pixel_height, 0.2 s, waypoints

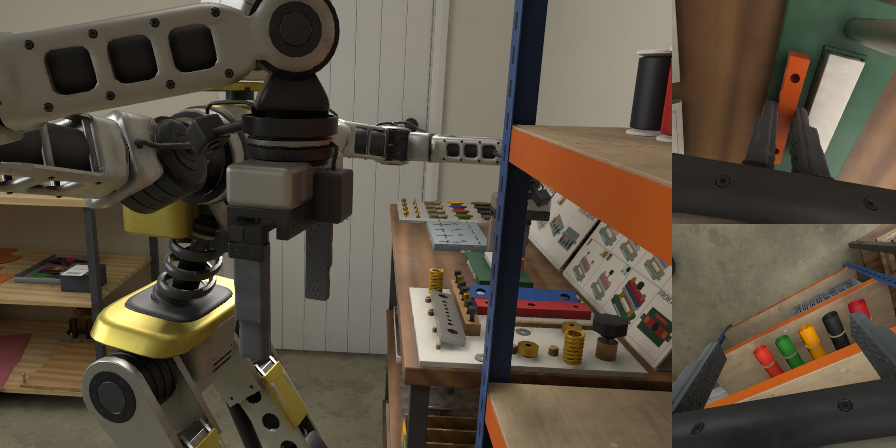R -33 178 432, 0 100 0, 33 0 94, 110. L 385 347 1182, 0 100 0, -100 0 7, 13. Base. Camera 399, 0 24 97, 100 -2 0

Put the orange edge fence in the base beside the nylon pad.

R289309221 L514254043500500500487 B500500500
